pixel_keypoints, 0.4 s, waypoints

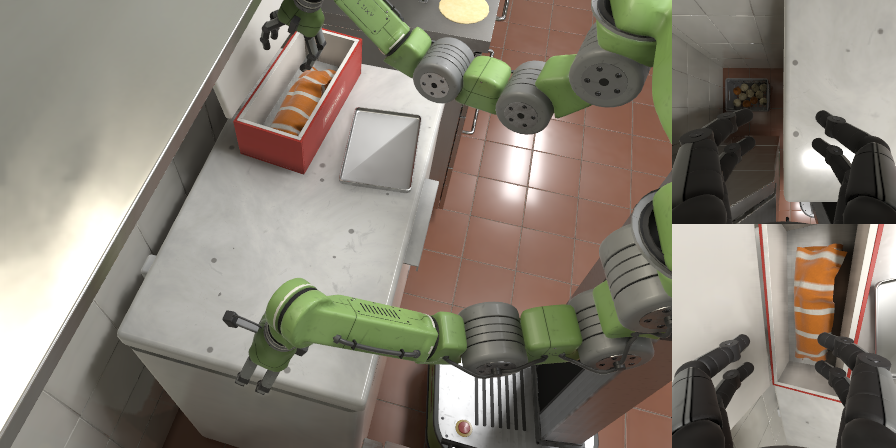R -104 -386 1317, -30 40 86, 87 49 8, 75, tips 19 -46 146, 18 46 147, -18 46 147, -18 -46 147. L -129 230 1026, -32 43 84, 30 -80 52, 70, tips 18 43 147, 18 -43 147, -18 -43 147, -18 43 147. Base. Camera 1108, -1 -55 -84

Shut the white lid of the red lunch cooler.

R441176442397200431430243449t500499500i500500500m500500500r500500500 L441669500435659501415735498t500501500i500500500r500500500 B500500500
